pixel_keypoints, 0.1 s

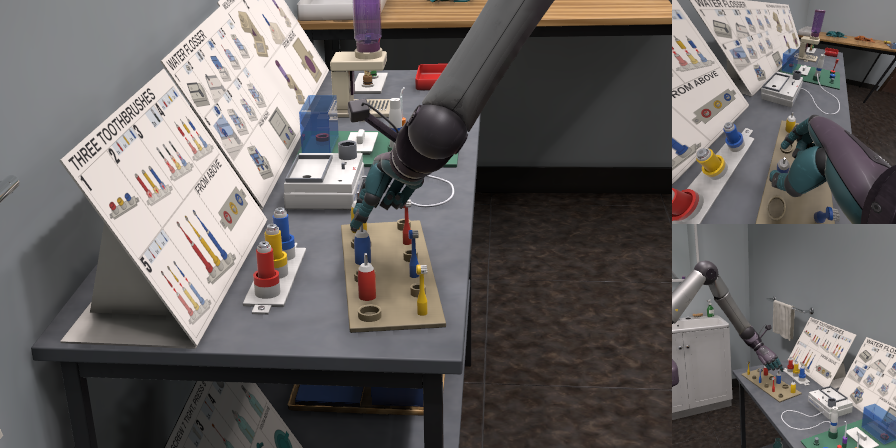R 33 -14 1610, -47 79 40, 10 -40 91, 23, tips 15 21 124, 15 73 125, 7 44 74, -10 40 66, -21 39 59. Base. Camera 718, -5 -92 -40

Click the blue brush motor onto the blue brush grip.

R579400507538506506540488506t500500500i500500500m500500500r500500499l500500500 B500500500
